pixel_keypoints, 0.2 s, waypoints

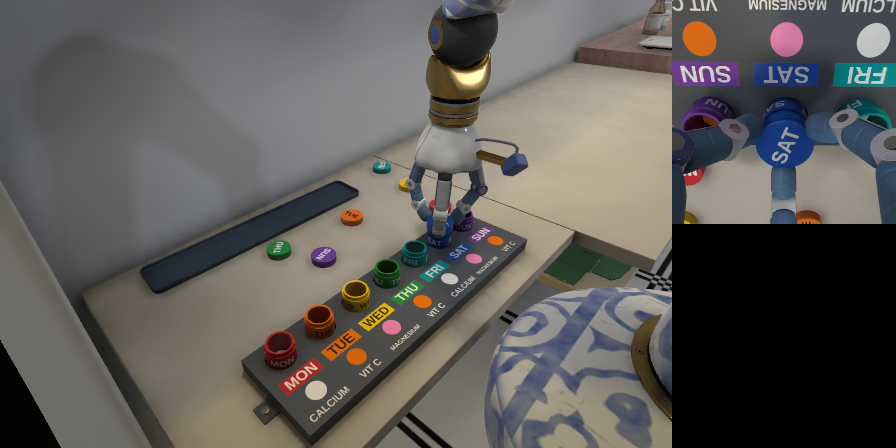R 153 -8 601, 5 83 56, -97 17 -17, 32, tips 0 -23 146, 21 12 146, -22 12 146. Base. Camera 395, -5 -83 -56

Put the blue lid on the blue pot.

R612383508617493507587501508t500499500i500501500m499500500 B500500500
